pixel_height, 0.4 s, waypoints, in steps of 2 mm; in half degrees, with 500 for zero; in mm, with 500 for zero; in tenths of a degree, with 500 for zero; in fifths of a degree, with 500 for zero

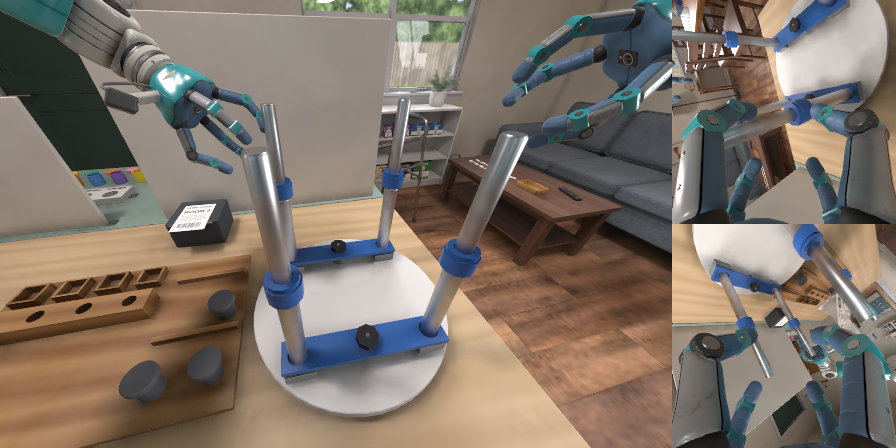R 218 44 276, -80 59 14, -60 -80 -7, 70, tips 0 -42 123, 42 0 123, 0 42 123, -42 0 123. L -140 107 347, 75 65 -13, -57 53 -63, 71, tips 0 42 123, 42 0 123, 0 -42 123, -42 0 123. Base. Head -8 36. Camera 1173, 0 59 81, 100 0 0

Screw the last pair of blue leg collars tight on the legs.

R504121555479526505501t500500500m500500500r500500500 L253154527500500500501t500500500i500500500m500500500r500500500
